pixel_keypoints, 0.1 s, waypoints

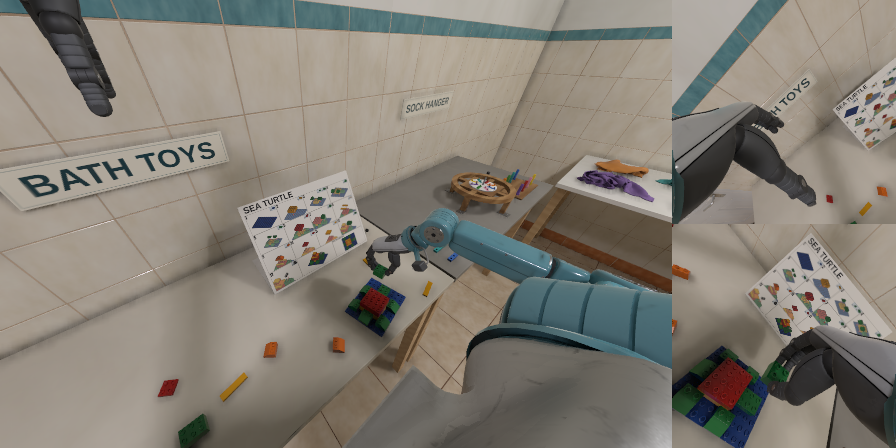R 131 129 648, -1 79 61, -79 -38 48, 25, tips 16 27 124, 24 68 125, 6 68 124. L -246 -135 232, 0 79 62, 63 48 -61, 96, tips 15 12 123, 21 -106 124, 4 -106 125. Base. Camera 635, 0 -79 -62

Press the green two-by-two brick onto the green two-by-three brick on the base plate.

R555539565554584565545577552t503531488i498484495m499486494 L154087502263316501264296500 B500501500
